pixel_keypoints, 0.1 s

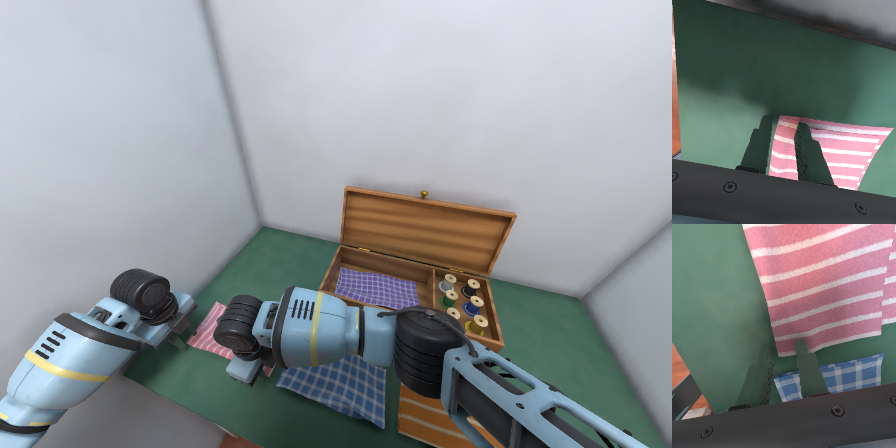R -165 335 522, 0 78 62, 32 -59 74, 24. L -386 292 576, 1 78 62, 33 -59 74, 24. Base. Head 0 38. Camera 609, 0 -79 -62

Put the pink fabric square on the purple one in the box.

R418676506424729498436693511 L330629508359652511343681499 B500500500 E499500
